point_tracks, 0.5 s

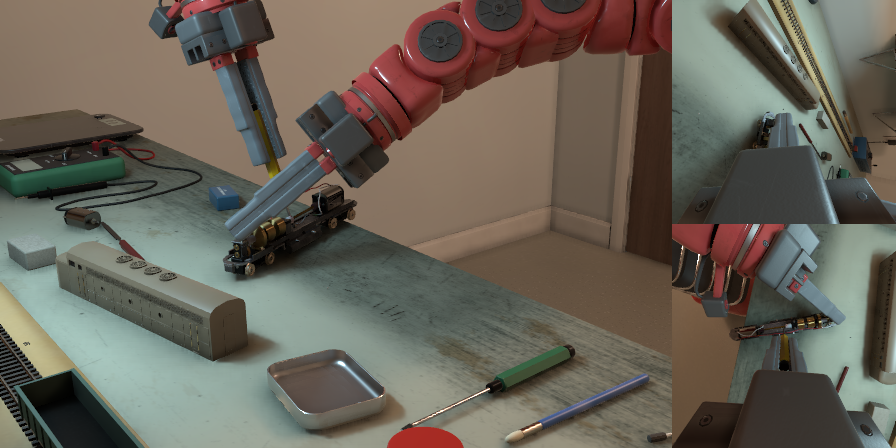R -67 -72 820, 32 93 15, -70 34 -62, 10. L -84 1 752, -76 65 -7, -64 -76 -14, 0. Camera 1140, -3 -95 -32
0: (223.3, 28.6, 0.802)
1: (277.1, 144.2, 0.830)
2: (253.8, 153.1, 0.811)
10: (343.1, 137.4, 0.760)
11: (233.4, 215.2, 0.750)
12: (248.0, 232.3, 0.753)

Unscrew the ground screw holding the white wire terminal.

0: (223.1, 31.4, 0.803)
1: (272.8, 148.2, 0.828)
2: (258.6, 153.9, 0.814)
10: (342.7, 138.4, 0.760)
11: (233.3, 216.6, 0.751)
12: (248.0, 233.6, 0.754)
